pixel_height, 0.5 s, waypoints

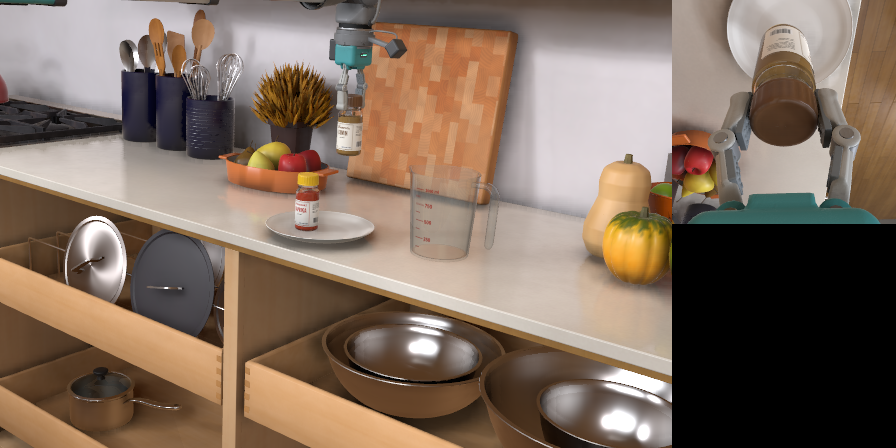R 34 170 1429, 0 100 0, -62 0 -78, 37. Camera 417, 1 26 97, 100 -5 0

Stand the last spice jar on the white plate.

R335101246500500500492
